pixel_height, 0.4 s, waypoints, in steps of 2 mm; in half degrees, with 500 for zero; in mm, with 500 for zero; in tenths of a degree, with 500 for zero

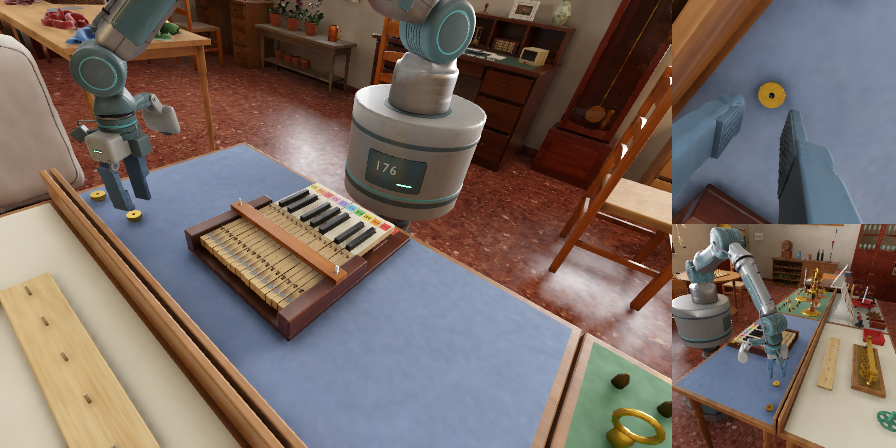R -370 418 600, 1 100 0, 22 -1 98, 36. Base. Camera 1196, 6 60 80, 100 -10 0

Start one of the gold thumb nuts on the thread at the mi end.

R135198382499498502500 B500500500
